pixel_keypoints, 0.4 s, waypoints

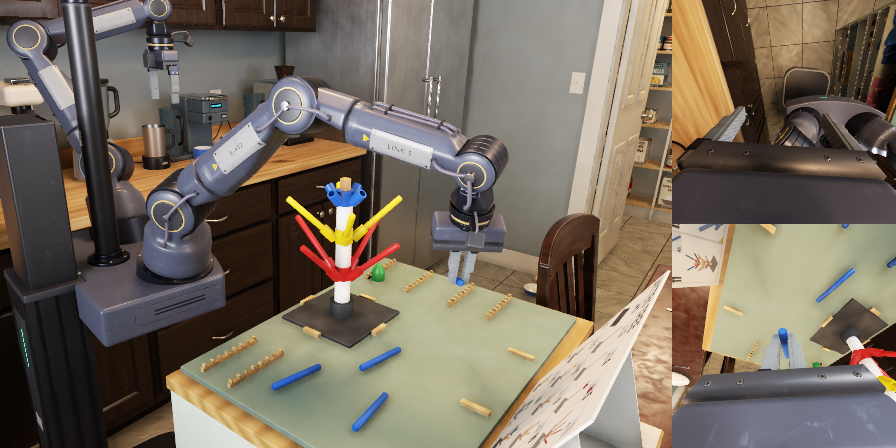R 212 89 930, 0 80 60, -100 -4 4, 10. L -463 -344 1461, -2 94 33, 67 26 -70, 110. Base. Camera 580, 2 -94 -33

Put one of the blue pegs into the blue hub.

R607397524603496504593498495 L325240500340313500319306500 B500500500
